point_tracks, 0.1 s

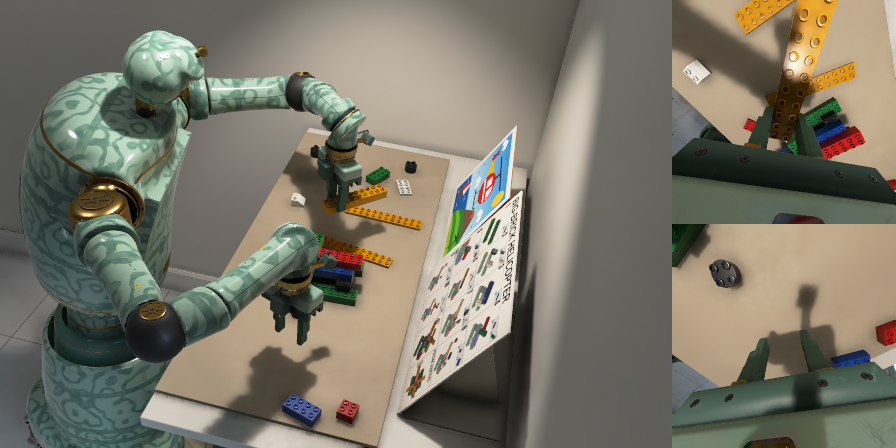R -86 205 1407, -6 80 60, 80 40 -45, 43. L 1 -50 1653, -7 79 61, 52 55 -66, 30. Base. Camera 1084, 7 -80 -60
0: (291.5, 283.0, 1.335)
1: (277.3, 322.7, 1.421)
2: (302.9, 338.0, 1.393)
10: (339.4, 155.3, 1.580)
11: (341.3, 206.6, 1.636)
12: (329.7, 194.8, 1.669)
base: (0.000, 0.000, 0.000)

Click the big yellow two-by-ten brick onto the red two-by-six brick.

0: (291.7, 283.1, 1.335)
1: (277.4, 322.6, 1.421)
2: (303.1, 338.0, 1.392)
10: (344.3, 170.5, 1.537)
11: (341.4, 219.4, 1.601)
12: (339.0, 214.0, 1.616)
